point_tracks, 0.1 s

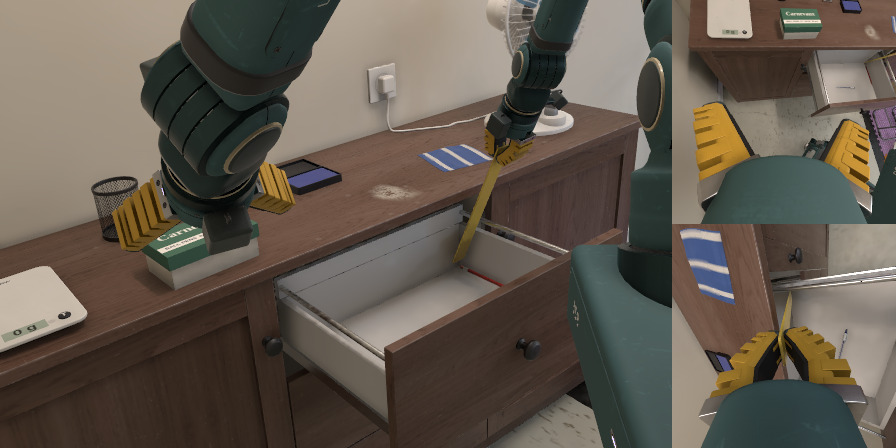R 302 -131 1264, -12 63 77, 57 68 -47, 1. L -112 -7 600, -20 33 92, 92 -25 30, 87. Camera 734, -8 -91 -42
0: (522.3, 101.0, 1.172)
1: (496.5, 147.7, 1.269)
2: (504.4, 155.0, 1.259)
10: (210.5, 156.3, 0.489)
11: (264.0, 200.0, 0.615)
12: (143.1, 230.7, 0.584)

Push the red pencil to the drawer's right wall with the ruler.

0: (522.2, 101.0, 1.172)
1: (496.6, 147.8, 1.268)
2: (504.2, 154.8, 1.259)
10: (210.6, 156.2, 0.489)
11: (264.1, 200.0, 0.615)
12: (143.1, 230.7, 0.584)
